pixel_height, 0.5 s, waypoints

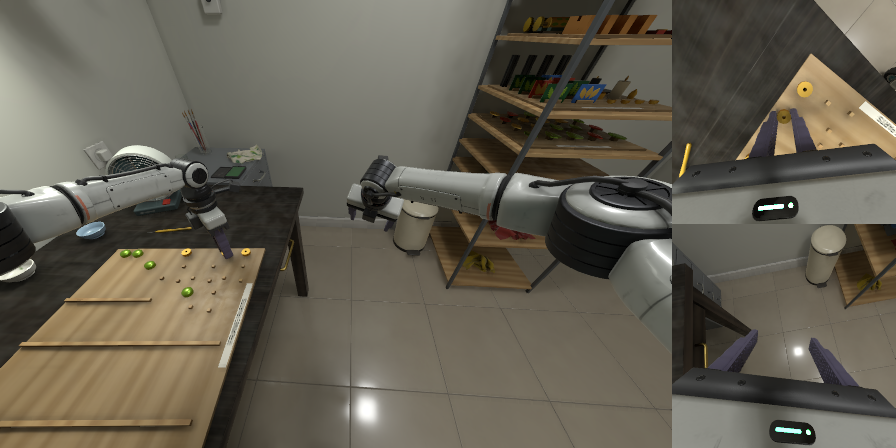R 104 441 525, 7 85 52, 93 14 -35, 96. L -333 502 459, 0 100 0, 69 0 -72, 25. Base. Camera 527, 0 65 76, 100 0 0

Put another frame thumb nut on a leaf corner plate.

L214240078500513500475 B500500500
